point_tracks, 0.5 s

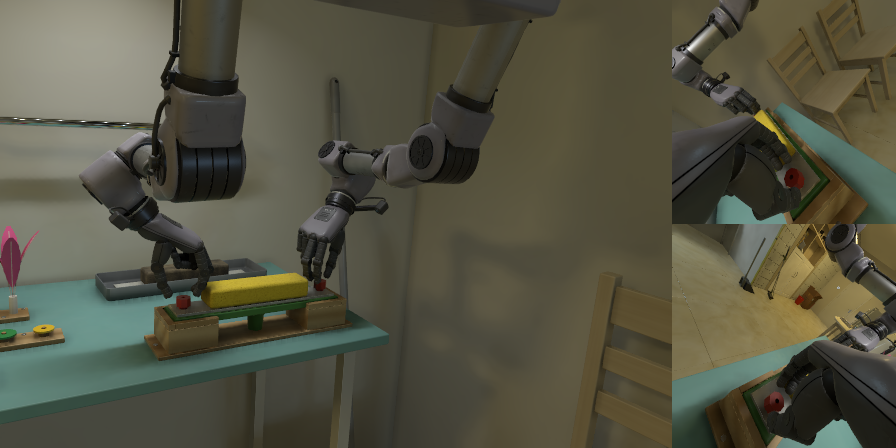R -30 101 1125, -16 97 18, -49 8 -87, 32, tips 15 23 124, 23 70 125, 5 69 125, -11 40 65, -27 37 58. L -269 114 973, -3 96 26, -93 7 -36, 32, tips 16 -23 124, 23 -71 126, 5 -69 125, -11 -40 65, -27 -38 58. Base. Camera 431, 7 -98 -20
0: (329.4, 215.4, 1.104)
1: (326.7, 271.1, 1.148)
2: (313.4, 275.1, 1.103)
3: (0.015, 0.023, 0.124)
4: (0.023, 0.070, 0.125)
5: (0.005, 0.069, 0.125)
6: (-0.011, 0.040, 0.065)
7: (-0.027, 0.037, 0.058)
10: (178.2, 222.1, 0.941)
11: (166.0, 289.8, 0.964)
12: (196.5, 286.5, 0.982)
13: (0.016, -0.023, 0.124)
14: (0.023, -0.071, 0.126)
15: (0.005, -0.069, 0.125)
16: (-0.011, -0.040, 0.065)
17: (-0.027, -0.038, 0.058)
base: (0.000, 0.000, 0.000)

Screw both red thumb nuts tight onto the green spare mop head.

0: (324.8, 218.1, 1.112)
1: (314.3, 273.8, 1.149)
2: (325.7, 279.7, 1.103)
3: (0.015, 0.022, 0.124)
4: (0.023, 0.071, 0.125)
5: (0.005, 0.071, 0.125)
6: (-0.011, 0.040, 0.066)
7: (-0.027, 0.038, 0.059)
10: (184.7, 227.5, 0.942)
11: (175.4, 298.2, 0.951)
12: (189.4, 287.3, 1.000)
14: (0.022, -0.070, 0.126)
15: (0.005, -0.071, 0.125)
16: (-0.011, -0.040, 0.066)
17: (-0.027, -0.038, 0.059)
